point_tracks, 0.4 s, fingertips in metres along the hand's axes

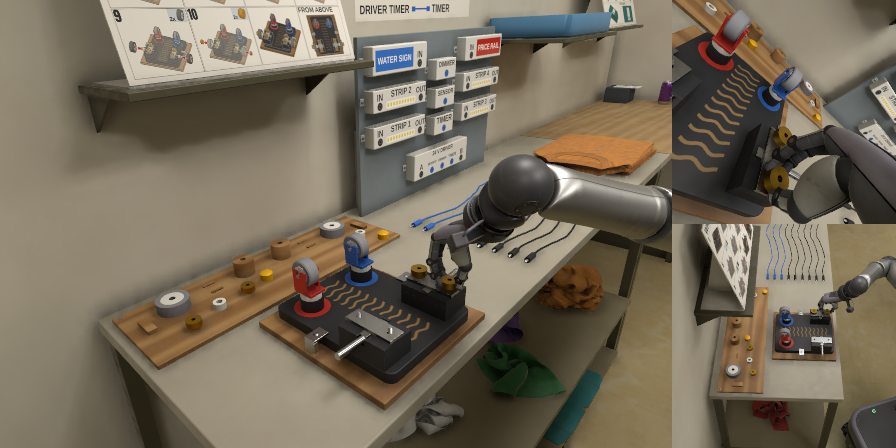R 165 84 662, 4 91 41, -42 -35 83, 12, tips 4 27 103, 23 47 104, 6 56 105, -9 37 47. Base. Camera 426, -5 -91 -40
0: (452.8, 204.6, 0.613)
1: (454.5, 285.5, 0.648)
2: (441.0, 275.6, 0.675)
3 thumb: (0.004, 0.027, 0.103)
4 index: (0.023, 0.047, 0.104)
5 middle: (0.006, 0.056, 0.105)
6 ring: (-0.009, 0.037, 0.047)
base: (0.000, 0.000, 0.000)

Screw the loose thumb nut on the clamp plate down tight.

0: (452.3, 203.3, 0.614)
1: (448.7, 282.8, 0.653)
2: (445.2, 275.6, 0.672)
3 thumb: (0.025, 0.065, 0.080)
4 index: (0.017, 0.032, 0.096)
5 middle: (0.004, 0.033, 0.092)
